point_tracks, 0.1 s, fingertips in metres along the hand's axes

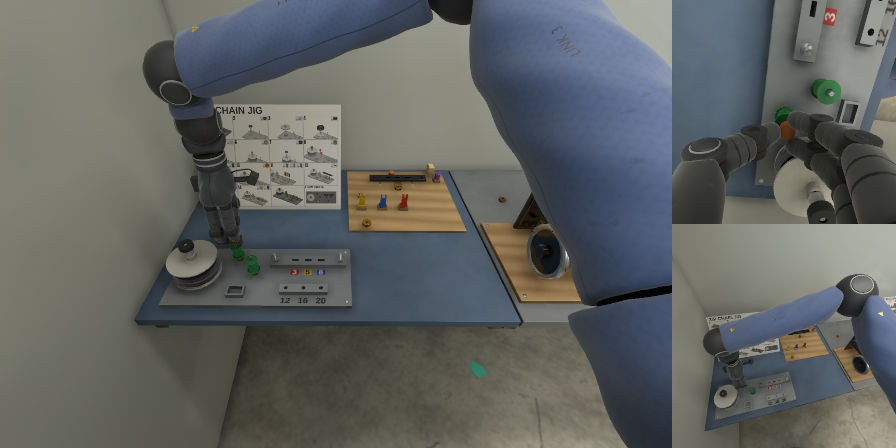R -243 20 707, 1 77 64, 8 64 -77, 5, tips 0 -15 176, 15 13 178, -15 13 178. Base. Head -5 43. Camera 596, 0 -73 -68
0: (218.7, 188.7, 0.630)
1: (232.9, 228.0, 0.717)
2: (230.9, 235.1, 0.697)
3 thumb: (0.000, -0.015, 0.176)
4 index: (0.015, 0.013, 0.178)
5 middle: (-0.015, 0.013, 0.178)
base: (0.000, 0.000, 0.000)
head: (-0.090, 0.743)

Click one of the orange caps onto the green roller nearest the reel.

0: (218.4, 189.3, 0.630)
1: (232.2, 229.3, 0.715)
2: (230.6, 234.9, 0.700)
3 thumb: (0.000, -0.010, 0.174)
4 index: (0.015, 0.010, 0.177)
5 middle: (-0.015, 0.010, 0.177)
head: (-0.090, 0.746)
